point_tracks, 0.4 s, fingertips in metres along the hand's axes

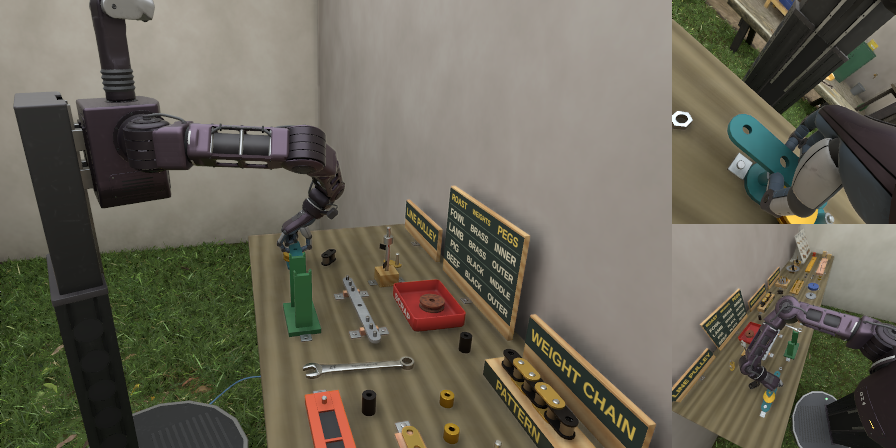R -110 77 1260, -1 93 37, -98 6 -19, 16, tips 14 19 91, 14 57 92, 5 37 53, -9 35 48, -18 35 43. Base. Camera 593, 0 -93 -37
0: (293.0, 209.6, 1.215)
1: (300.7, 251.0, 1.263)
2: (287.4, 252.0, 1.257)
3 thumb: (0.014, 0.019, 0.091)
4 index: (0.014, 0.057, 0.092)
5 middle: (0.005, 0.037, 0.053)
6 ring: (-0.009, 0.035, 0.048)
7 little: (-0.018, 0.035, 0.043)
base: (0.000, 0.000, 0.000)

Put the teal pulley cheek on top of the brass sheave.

0: (290.3, 203.2, 1.264)
1: (295.4, 243.4, 1.311)
2: (288.1, 244.0, 1.307)
3 thumb: (0.015, 0.031, 0.086)
4 index: (0.017, 0.042, 0.085)
6 ring: (-0.009, 0.035, 0.047)
